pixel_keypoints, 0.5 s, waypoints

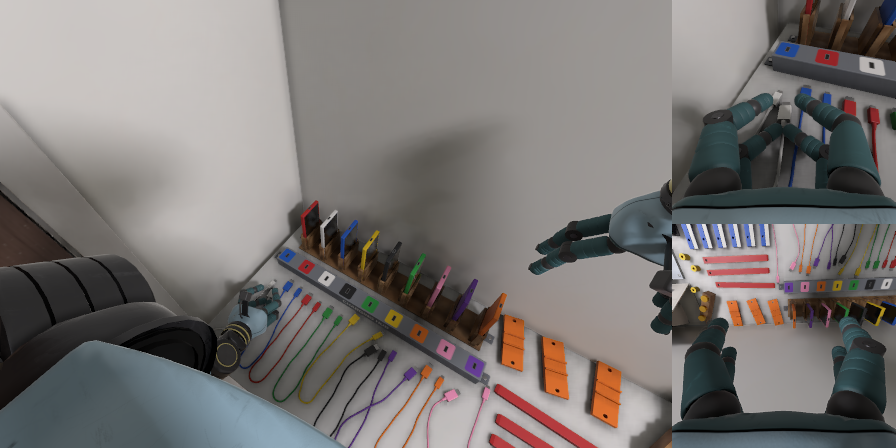R 320 70 387, 0 63 78, -82 -44 36, 112, tips 19 -66 131, 19 66 131, -19 66 131, -19 -66 131. L -175 183 803, 23 -36 91, 96 21 -16, 21, tips 19 18 131, 19 -19 131, -19 -9 129, -19 6 127. Base. Camera 772, 0 -63 -78

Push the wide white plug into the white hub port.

R842489502 L404661520439613505422604509i500500500m500503499r500498499 B500500500
